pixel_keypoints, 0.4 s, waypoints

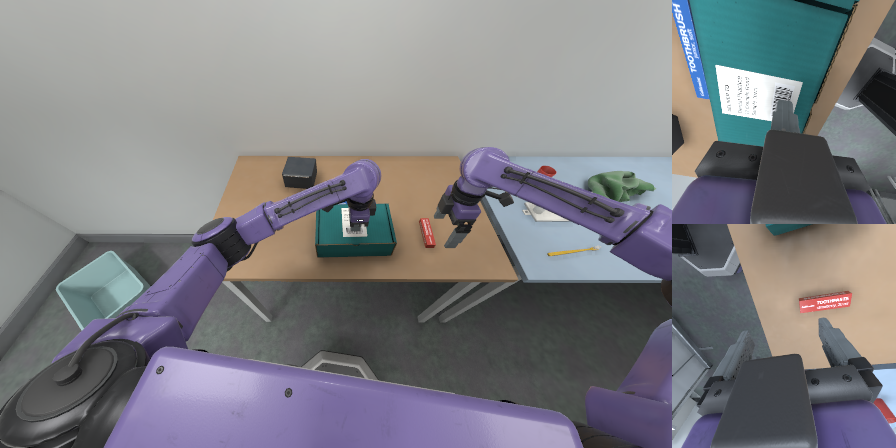R 307 14 629, 0 64 77, 0 -77 64, 94. L 60 9 687, 0 55 84, 4 84 -55, 0. Base. Camera 674, 0 -58 -81

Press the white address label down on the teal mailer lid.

R626460501 L521472529519511526518503525 B500500500
